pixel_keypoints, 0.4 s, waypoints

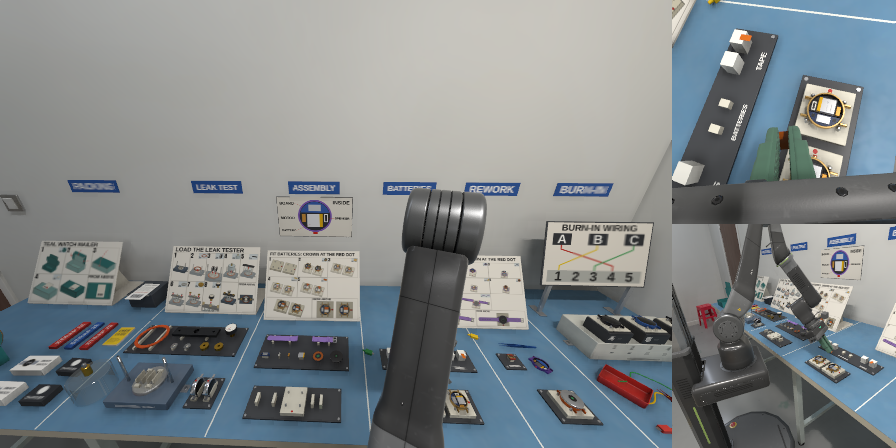R 305 452 668, 53 67 52, 32 41 -85, 9. Base. Camera 742, 0 -94 -35

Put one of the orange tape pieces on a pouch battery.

R576707526592740476595751484 B500500500
